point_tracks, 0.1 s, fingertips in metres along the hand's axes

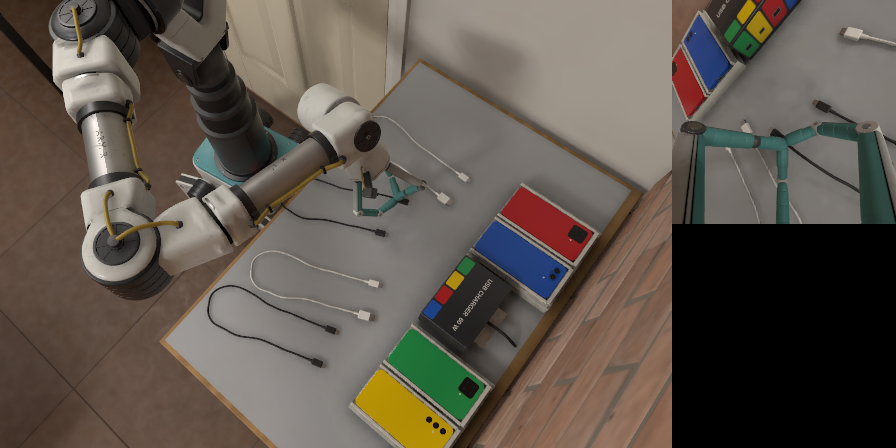R 131 -38 1012, 49 46 74, -80 -10 59, 0, tips 0 -2 164, 8 2 166, -8 2 166. Camera 955, -6 -36 -93
0: (375.0, 171.2, 0.923)
1: (405.8, 204.1, 1.006)
2: (397.0, 203.3, 1.018)
3 thumb: (0.000, -0.002, 0.164)
4 index: (0.008, 0.002, 0.166)
5 middle: (-0.008, 0.002, 0.166)

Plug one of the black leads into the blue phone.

0: (401.5, 171.5, 0.909)
1: (429.4, 208.9, 0.988)
2: (420.6, 207.0, 1.001)
3 thumb: (0.000, 0.002, 0.161)
4 index: (-0.002, -0.002, 0.160)
5 middle: (0.002, -0.002, 0.160)
